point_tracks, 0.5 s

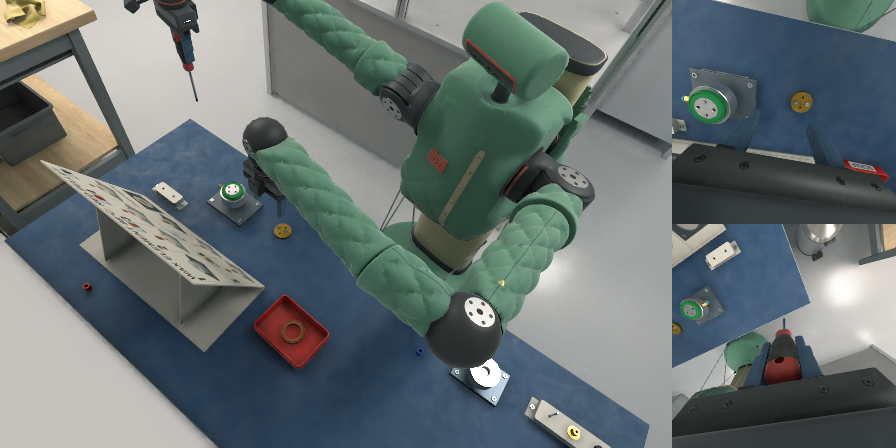R -366 -415 999, -8 56 83, -65 -66 38, 32. L -159 -50 986, -9 56 83, 76 57 -30, 66. Base. Camera 900, 8 -56 -82
0: (172.1, 2.1, 0.900)
1: (189.7, 57.0, 0.989)
2: (178.8, 46.4, 1.009)
10: (266.4, 168.6, 0.887)
11: (281.8, 212.1, 0.973)
12: (256.0, 192.1, 0.999)
base: (0.000, 0.000, 0.000)

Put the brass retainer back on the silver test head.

0: (172.0, 2.1, 0.901)
1: (186.2, 53.7, 0.996)
2: (182.0, 49.6, 1.003)
10: (279.1, 181.6, 0.896)
11: (293.5, 223.5, 0.982)
12: (267.8, 203.5, 1.009)
